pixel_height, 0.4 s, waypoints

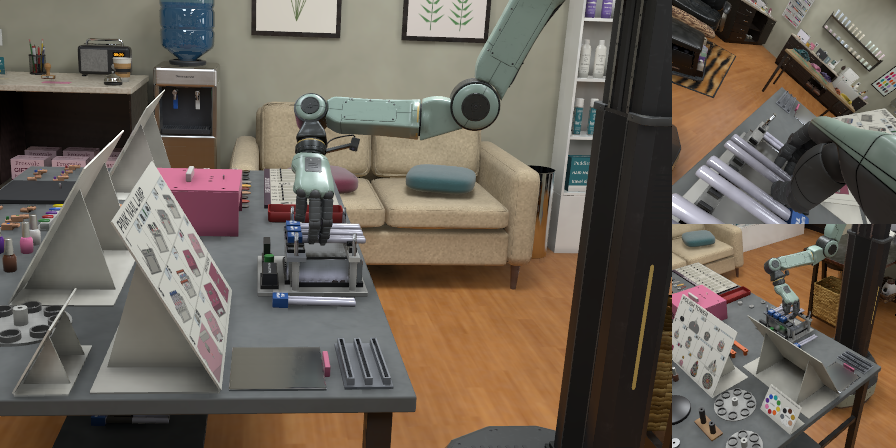R -22 472 1583, -4 100 -1, 9 -1 -100, 19, tips 19 38 148, 31 76 149, 8 76 149, -13 52 67. Base. Camera 577, 1 27 96, 100 -4 0

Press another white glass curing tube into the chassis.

R316233105500500499502t500499500i500501500m500501500r500500500
